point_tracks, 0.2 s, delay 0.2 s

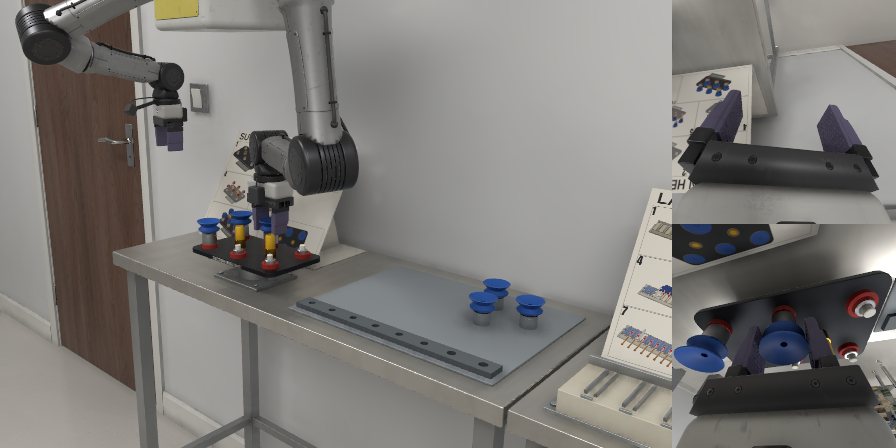R -143 5 1452, -1 97 26, 72 19 -67, 49. L -439 -211 1750, -1 97 26, -50 -23 83, 94. Base. Camera 489, 1 -97 -26
0: (268.7, 171.0, 1.421)
1: (259.3, 222.1, 1.475)
2: (279.9, 228.2, 1.429)
10: (165.7, 96.6, 1.719)
11: (162.0, 140.1, 1.798)
12: (174.8, 145.7, 1.703)
base: (0.000, 0.000, 0.000)

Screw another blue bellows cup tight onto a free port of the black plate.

0: (268.7, 170.5, 1.422)
1: (273.3, 221.1, 1.481)
2: (266.3, 228.1, 1.425)
10: (165.8, 96.5, 1.719)
11: (162.2, 139.9, 1.798)
12: (174.9, 145.6, 1.703)
